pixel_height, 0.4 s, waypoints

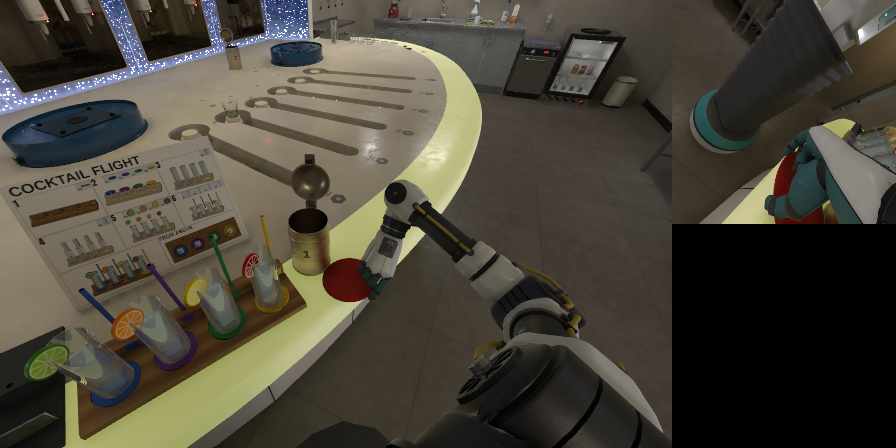R 99 581 426, -21 98 8, -33 0 -94, 41, tips 15 8 125, 15 86 126, 6 44 75, -10 40 67, -22 39 60. Base. Head -35 41. Camera 595, 0 67 74, 100 0 0

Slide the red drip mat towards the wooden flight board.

R372281014500502500476t501518498i501482498m500500497r500500497l501500497 B500500500 E501500
